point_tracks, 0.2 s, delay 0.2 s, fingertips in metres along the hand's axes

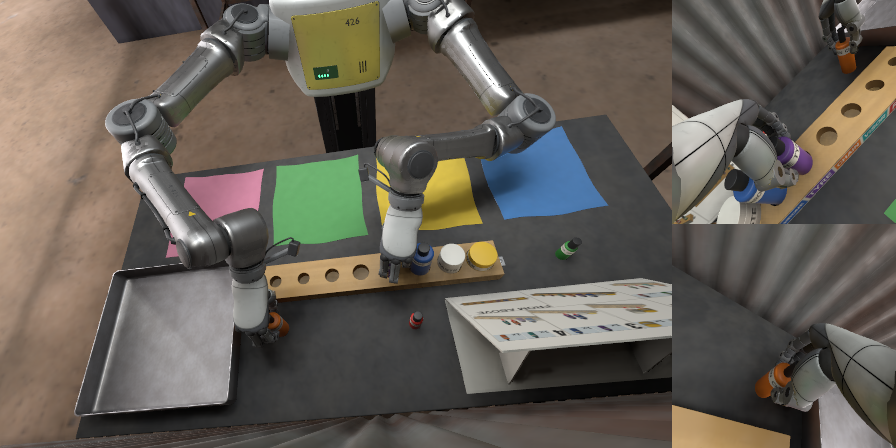R -135 210 699, 12 49 86, -10 87 -48, 28, tips 15 26 134, 26 71 136, 6 69 135, -11 47 60. L 120 79 715, 12 49 86, 19 -86 47, 46, tips 13 -18 134, 26 -81 136, 6 -80 136, -11 -46 62. Base. Camera 759, -12 -49 -86
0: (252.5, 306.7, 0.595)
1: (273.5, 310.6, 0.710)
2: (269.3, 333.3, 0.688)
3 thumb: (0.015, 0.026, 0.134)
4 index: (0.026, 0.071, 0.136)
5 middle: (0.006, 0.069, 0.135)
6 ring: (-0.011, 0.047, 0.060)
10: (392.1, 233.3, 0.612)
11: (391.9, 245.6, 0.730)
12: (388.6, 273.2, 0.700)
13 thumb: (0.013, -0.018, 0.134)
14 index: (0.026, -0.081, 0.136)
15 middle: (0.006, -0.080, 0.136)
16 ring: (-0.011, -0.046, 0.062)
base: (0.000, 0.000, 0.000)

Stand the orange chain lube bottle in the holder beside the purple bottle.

0: (252.5, 306.6, 0.595)
1: (272.8, 314.0, 0.707)
2: (269.9, 329.6, 0.691)
3 thumb: (0.016, 0.044, 0.130)
4 index: (0.024, 0.060, 0.133)
5 middle: (0.007, 0.062, 0.132)
6 ring: (-0.011, 0.046, 0.061)
10: (392.2, 233.4, 0.612)
11: (392.2, 243.7, 0.733)
12: (388.4, 275.3, 0.697)
13 thumb: (0.012, -0.015, 0.134)
14 index: (0.026, -0.086, 0.136)
15 middle: (0.007, -0.086, 0.135)
16 ring: (-0.011, -0.044, 0.070)
